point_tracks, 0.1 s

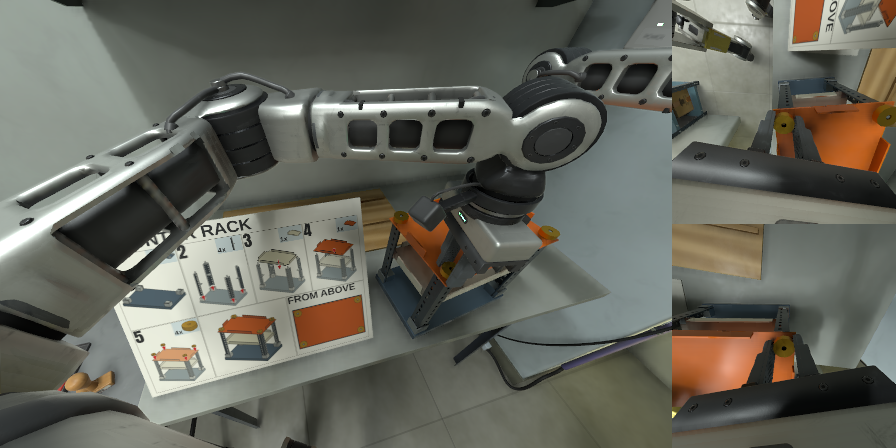R 327 -73 478, 0 72 69, 81 -41 42, 27. L 170 67 332, 0 72 69, -7 -69 72, 25. Base. Camera 508, 0 -72 -69
0: (520.7, 132.4, 0.394)
1: (482.6, 192.5, 0.468)
2: (494.0, 185.0, 0.487)
10: (487.6, 205.9, 0.249)
11: (443.3, 256.2, 0.348)
12: (456.8, 282.0, 0.316)
base: (0.000, 0.000, 0.000)

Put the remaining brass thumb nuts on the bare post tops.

0: (520.2, 133.0, 0.395)
1: (485.3, 196.0, 0.461)
2: (490.6, 182.6, 0.496)
10: (487.5, 206.7, 0.249)
11: (435.8, 253.9, 0.353)
12: (465.2, 285.7, 0.313)
